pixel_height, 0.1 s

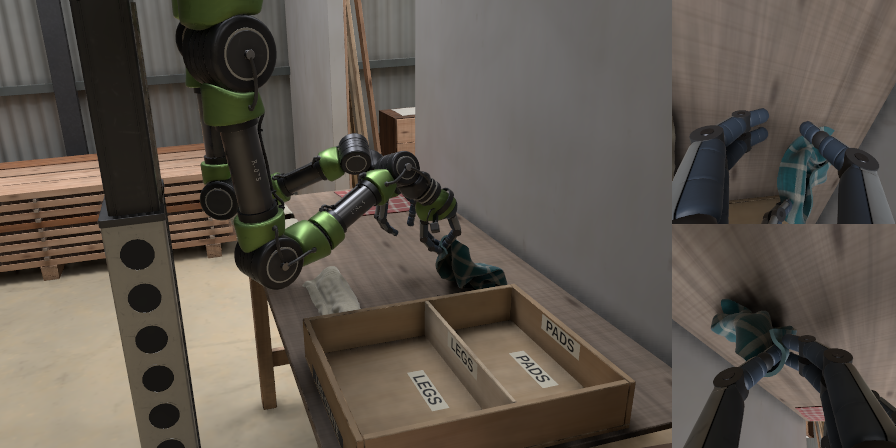R 220 556 1327, 16 94 31, -98 13 13, 0, tips 0 -7 146, 12 6 147, -12 5 147. L 141 556 1468, 22 97 9, 90 -24 38, 34, tips 0 26 145, 12 -25 147, -12 -25 146. Base. Camera 685, -2 35 94, 100 4 0

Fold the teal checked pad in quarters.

R442234156484493498500t500516492i500489494m500487494 L399222132500500500499t500500500i500500500m500500500 B500500500
